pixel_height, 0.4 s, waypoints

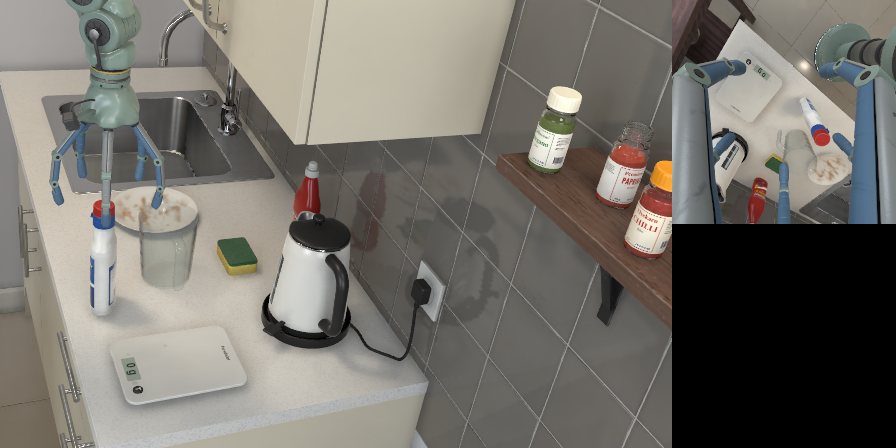R -262 761 1237, 0 100 0, -16 0 99, 147, tips 0 -83 192, 74 -24 192, 46 63 192, -46 63 192, -74 -24 192. Camera 1100, 8 52 85, 99 -15 0

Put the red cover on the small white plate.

R106188326501528500469t500514500i483505500m489485500r511485500l517505500
